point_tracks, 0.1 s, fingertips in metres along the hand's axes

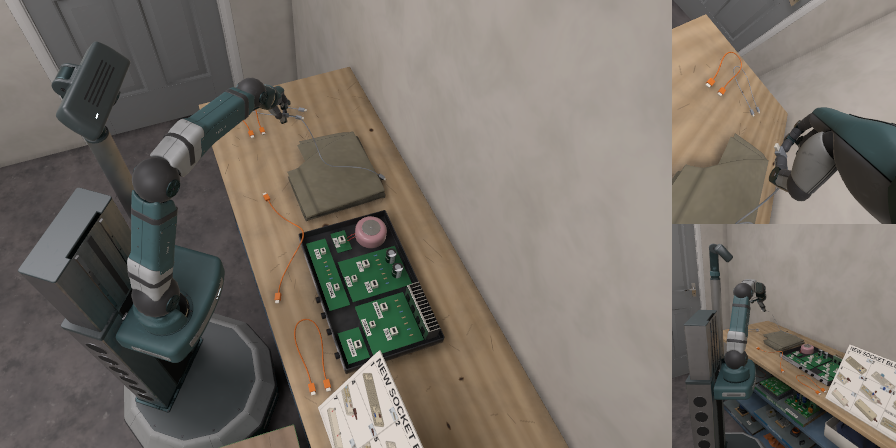R -142 -317 1602, 41 51 76, 2 -83 55, 2, tips 18 34 106, 19 57 108, 7 45 62. Base. Camera 1410, 0 -55 -83
0: (266.2, 86.6, 1.511)
1: (286.4, 117.9, 1.596)
2: (286.8, 112.5, 1.608)
3 thumb: (0.018, 0.034, 0.106)
4 index: (0.019, 0.057, 0.108)
5 middle: (0.007, 0.045, 0.062)
base: (0.000, 0.000, 0.000)

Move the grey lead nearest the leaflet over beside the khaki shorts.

0: (266.2, 86.6, 1.512)
1: (286.4, 117.7, 1.597)
2: (286.9, 112.8, 1.608)
3 thumb: (0.018, 0.042, 0.103)
4 index: (0.021, 0.048, 0.102)
